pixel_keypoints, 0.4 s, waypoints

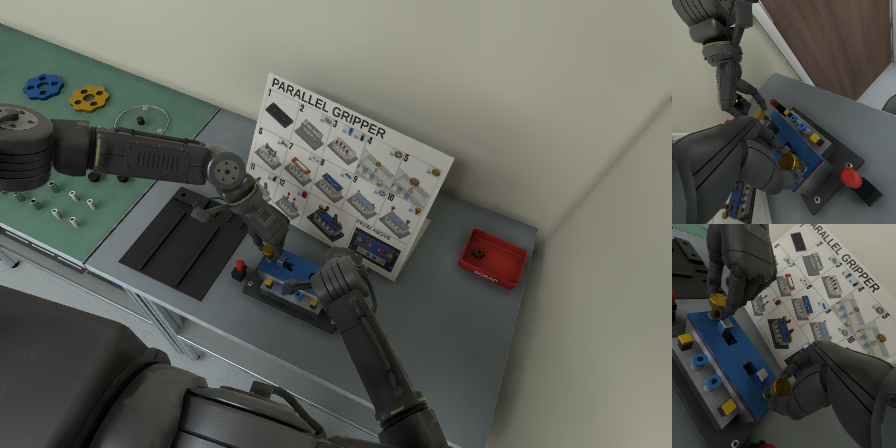R -4 106 857, -6 55 83, 13 -82 55, 10, tips 12 23 104, 13 56 106, 6 36 55, -8 34 50, -18 33 45. L -133 51 885, -7 52 85, -84 -49 23, 10, tips 16 -24 104, 13 -56 105, 6 -37 54, -8 -33 49, -18 -33 45. Base. Camera 876, 6 -54 -84

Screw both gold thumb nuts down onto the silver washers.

R501533500494592498501568501t500499500i500502500m500500500r500500500l501500501 L427486500427528502439545495t500502500i500499500m500500501r500500501l500501501 B500500500
